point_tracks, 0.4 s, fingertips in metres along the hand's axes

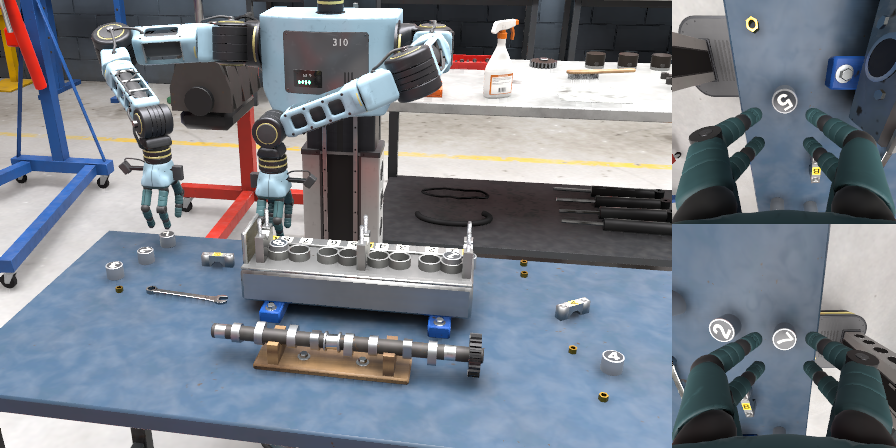R -383 -16 1610, 1 91 41, 19 -40 90, 44, tips 19 -30 131, 19 30 131, -19 30 131, -19 -30 131. L -130 7 1553, 0 91 42, -18 41 -89, 45, tips 19 30 131, 19 -31 131, -19 -30 131, -19 30 131. Base. Camera 1516, -1 -91 -41
0: (157.8, 165.0, 1.561)
1: (158.0, 221.5, 1.581)
2: (169.4, 210.2, 1.639)
3 thumb: (0.019, -0.030, 0.131)
4 index: (0.019, 0.030, 0.131)
5 middle: (-0.019, 0.030, 0.131)
6 ring: (-0.019, -0.030, 0.131)
10: (272.5, 174.3, 1.502)
11: (270.7, 232.8, 1.524)
12: (278.5, 220.4, 1.581)
13 thumb: (0.019, 0.030, 0.131)
14 index: (0.019, -0.031, 0.131)
15 middle: (-0.019, -0.030, 0.131)
16 ring: (-0.019, 0.030, 0.131)
base: (0.000, 0.000, 0.000)

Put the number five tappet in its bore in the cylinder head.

10: (273.3, 181.7, 1.508)
11: (271.5, 239.7, 1.530)
12: (279.2, 227.2, 1.587)
14 index: (0.019, -0.030, 0.131)
15 middle: (-0.019, -0.030, 0.132)
16 ring: (-0.019, 0.031, 0.131)
